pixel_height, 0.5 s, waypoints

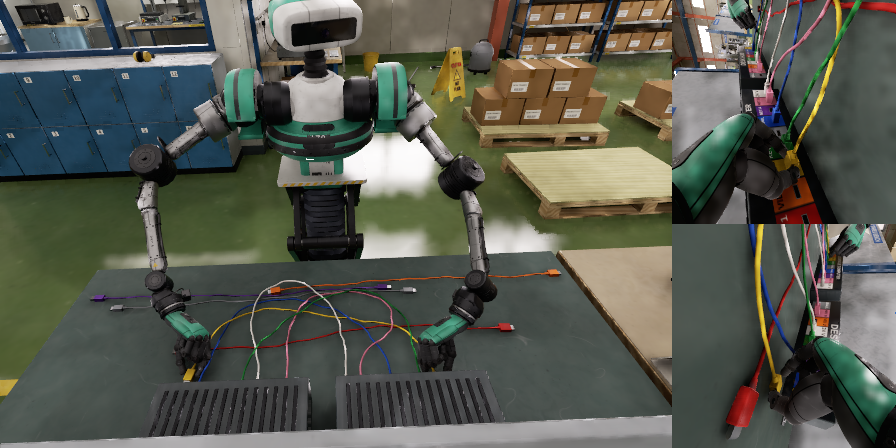R -374 778 496, -11 67 -74, 99 0 -15, 12, tips 19 31 123, 14 72 126, 7 45 62, -11 43 56, -22 42 51. L 196 748 450, -1 71 -71, 100 3 1, 6, tips 19 -32 124, 15 -62 126, 7 -45 63, -10 -43 56, -22 -42 51. Base. Camera 795, -2 59 81, 100 3 0

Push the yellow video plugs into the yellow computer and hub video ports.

R192364016491506501502t497495501i500497500m500498508r501497509l501498505 L436376047500500500494t504483494i503518494m500500500r500500500l501500500 B500500500
